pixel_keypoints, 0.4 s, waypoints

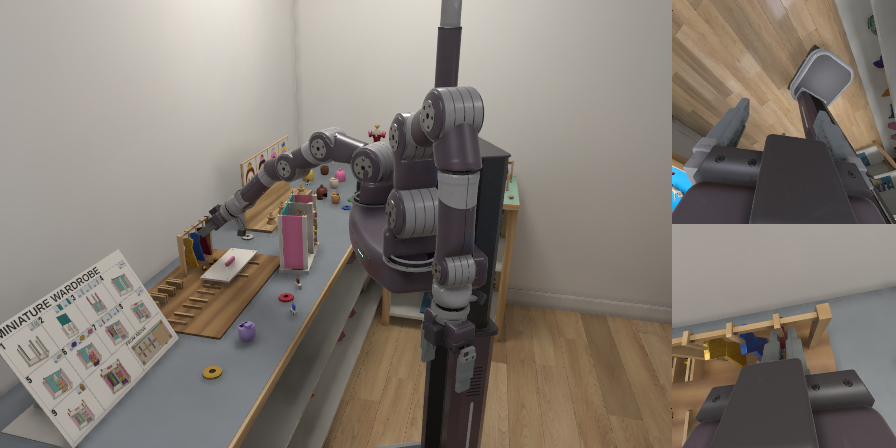R -477 28 1913, -74 52 43, 27 -36 89, 11. L 214 286 1037, 1 92 38, -48 -33 81, 94. Base. Camera 867, -1 -93 -38

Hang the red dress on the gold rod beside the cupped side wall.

R390484500368511503370508498 L611637500589692500626740500 B500500500
